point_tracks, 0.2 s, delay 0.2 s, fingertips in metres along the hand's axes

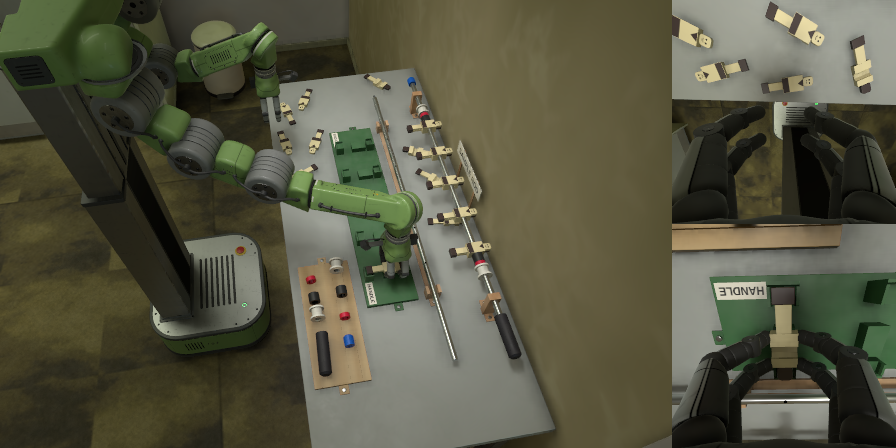R 150 112 1355, 1 57 82, -17 -81 56, 26, tips 18 -20 146, 18 21 146, -18 21 145, -18 -20 146. L -199 -347 1566, 1 57 82, 17 81 -56, 42, tips 18 29 147, 18 -29 147, -18 -29 147, -18 29 147. Base. Camera 1231, -1 -57 -82
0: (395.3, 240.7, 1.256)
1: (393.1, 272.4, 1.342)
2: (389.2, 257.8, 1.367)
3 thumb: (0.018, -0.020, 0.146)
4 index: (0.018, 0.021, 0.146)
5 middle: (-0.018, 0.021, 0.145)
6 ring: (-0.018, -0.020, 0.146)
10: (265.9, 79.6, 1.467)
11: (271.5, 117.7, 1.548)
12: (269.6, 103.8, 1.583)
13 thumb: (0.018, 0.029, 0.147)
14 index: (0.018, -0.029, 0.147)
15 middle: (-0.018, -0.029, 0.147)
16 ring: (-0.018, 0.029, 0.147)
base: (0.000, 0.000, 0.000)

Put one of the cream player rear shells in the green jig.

0: (394.8, 241.9, 1.261)
1: (392.1, 271.0, 1.351)
2: (389.4, 261.3, 1.369)
3 thumb: (0.018, -0.013, 0.144)
4 index: (0.018, 0.011, 0.143)
5 middle: (-0.018, 0.011, 0.142)
6 ring: (-0.018, -0.010, 0.143)
10: (265.9, 79.6, 1.467)
11: (271.6, 117.8, 1.548)
12: (269.6, 103.8, 1.583)
